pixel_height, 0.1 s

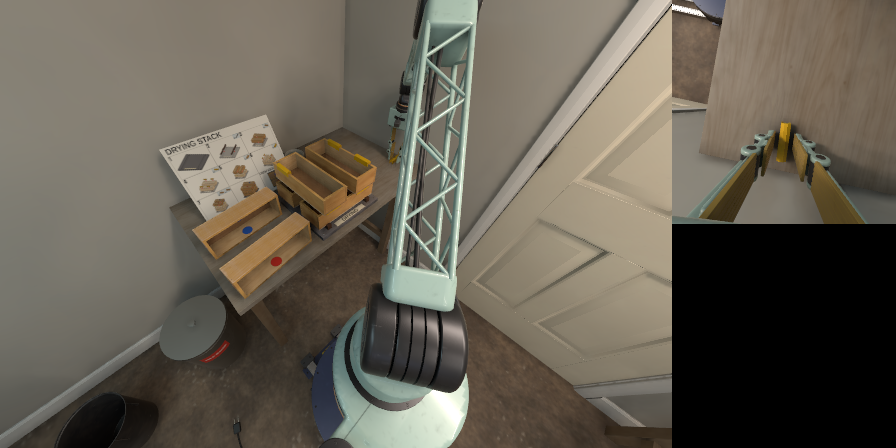R 309 661 1028, 0 100 0, -74 0 67, 36. Base. Camera 690, 0 76 65, 100 0 0

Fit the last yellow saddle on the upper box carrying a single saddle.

R394155028500500500476 B500500500
